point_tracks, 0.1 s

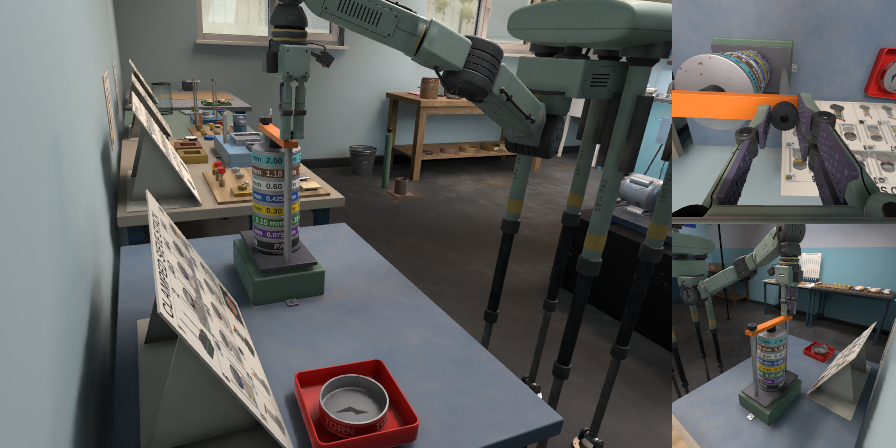R -90 -183 885, -5 93 37, 41 35 -84, 26. Base. Camera 525, 5 -93 -37
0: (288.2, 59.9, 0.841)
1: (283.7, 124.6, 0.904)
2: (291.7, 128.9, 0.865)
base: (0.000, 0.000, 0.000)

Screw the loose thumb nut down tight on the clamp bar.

0: (288.1, 59.8, 0.840)
1: (289.3, 124.7, 0.905)
2: (285.5, 128.6, 0.864)
